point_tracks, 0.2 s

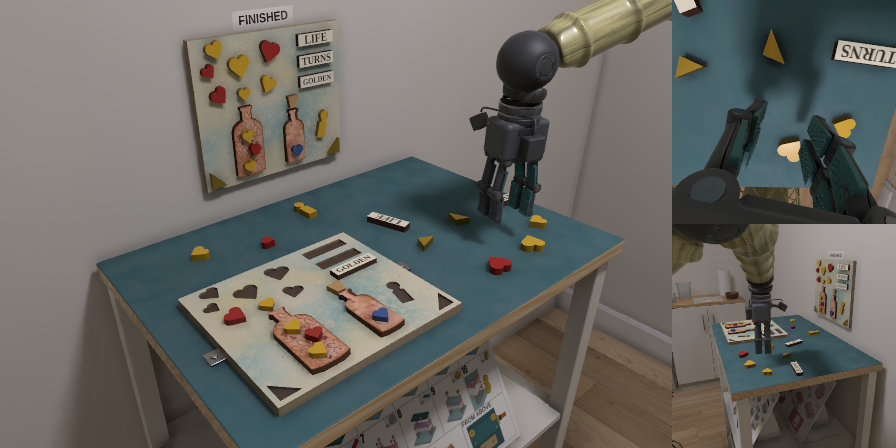R 280 -33 920, 1 88 47, 93 -19 33, 48. Base. Camera 477, -2 -88 -47
0: (515.2, 133.6, 0.864)
1: (487.5, 206.9, 0.909)
2: (521.5, 199.7, 0.932)
base: (0.000, 0.000, 0.000)

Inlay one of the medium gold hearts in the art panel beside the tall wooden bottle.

0: (537.1, 129.0, 0.887)
1: (509.4, 200.7, 0.933)
2: (542.5, 193.8, 0.954)
